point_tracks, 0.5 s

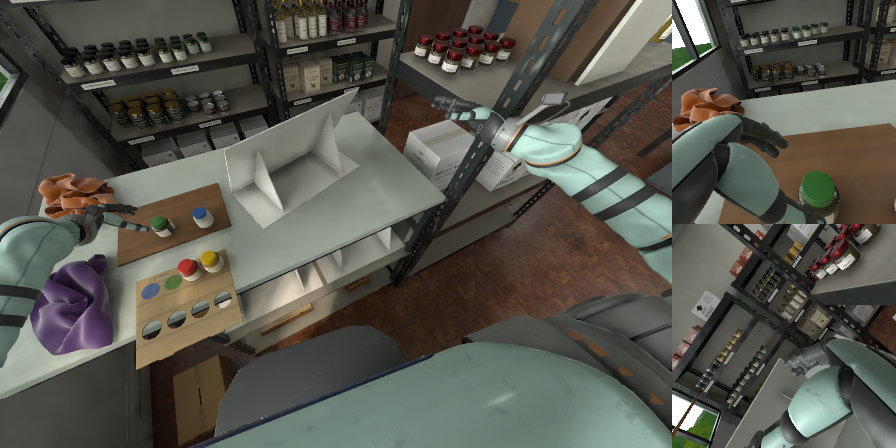R 219 -235 470, -98 -17 -2, 11 -67 74, 81, tips 13 -10 103, 18 89 104, 3 90 105. L -512 -13 596, 40 13 91, 72 57 -39, 70, tips 13 2 105, 18 -81 106, 3 -80 105. Base. Camera 585, 2 -57 -82
0: (500.4, 117.9, 0.472)
1: (449.3, 115.1, 0.433)
2: (437.4, 100.3, 0.507)
3: (0.013, -0.010, 0.103)
4: (0.018, 0.089, 0.104)
5: (0.003, 0.090, 0.105)
10: (69.3, 209.7, 0.487)
11: (143.4, 228.0, 0.579)
12: (129.8, 208.5, 0.614)
13: (0.013, 0.002, 0.105)
14: (0.018, -0.081, 0.106)
15: (0.003, -0.080, 0.105)
base: (0.000, 0.000, 0.000)

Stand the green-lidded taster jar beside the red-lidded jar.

0: (500.6, 118.0, 0.471)
1: (449.5, 115.1, 0.432)
2: (437.6, 100.3, 0.506)
10: (80.1, 212.7, 0.503)
11: (149.8, 229.2, 0.596)
12: (137.3, 211.7, 0.628)
13: (0.013, -0.002, 0.104)
14: (0.017, -0.078, 0.105)
15: (0.003, -0.075, 0.105)
